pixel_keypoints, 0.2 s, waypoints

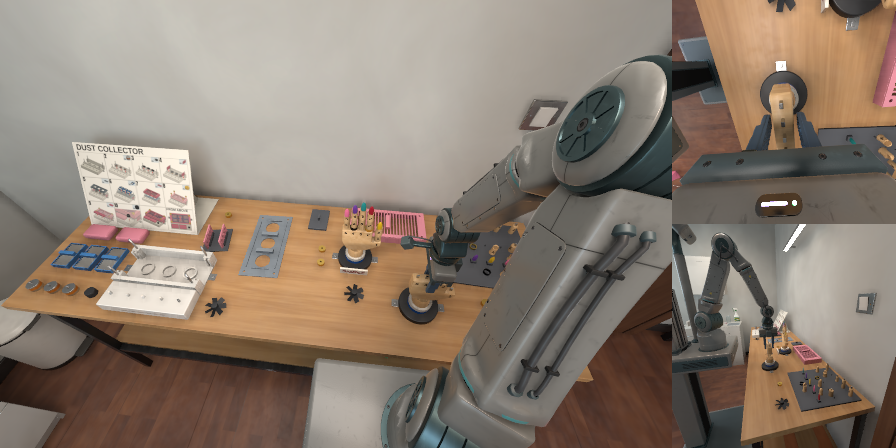R 246 150 720, 0 66 75, 12 -75 66, 36. Base. Camera 784, 0 -66 -75

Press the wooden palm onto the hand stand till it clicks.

R605544498594600495591568502 B500500500
